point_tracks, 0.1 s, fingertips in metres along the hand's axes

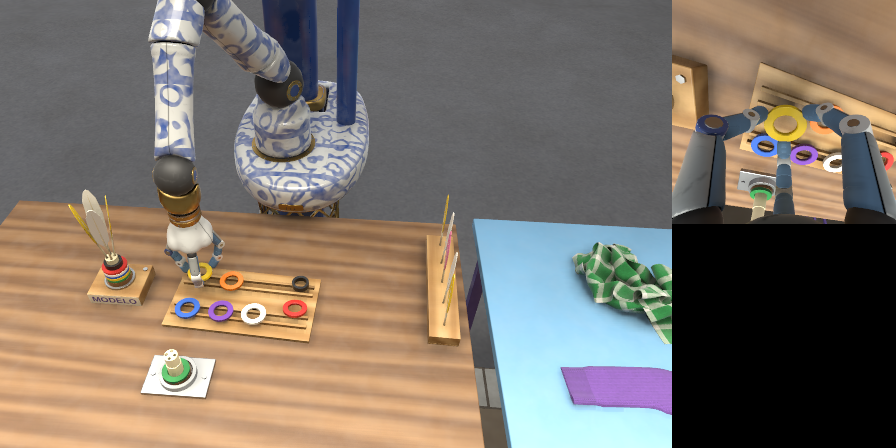R -286 97 1101, -1 73 68, 95 21 -21, 45, tips 0 -29 146, 28 16 147, -26 15 146. Base. Camera 885, 1 -72 -69
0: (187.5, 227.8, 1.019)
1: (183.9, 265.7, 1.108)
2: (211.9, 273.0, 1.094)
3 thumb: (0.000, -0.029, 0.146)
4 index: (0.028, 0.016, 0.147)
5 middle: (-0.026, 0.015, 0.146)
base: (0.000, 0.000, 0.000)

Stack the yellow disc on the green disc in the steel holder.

0: (180.3, 222.8, 0.975)
1: (181.0, 262.8, 1.064)
2: (202.7, 269.8, 1.051)
3 thumb: (0.000, -0.026, 0.145)
4 index: (0.022, 0.012, 0.145)
5 middle: (-0.021, 0.012, 0.145)
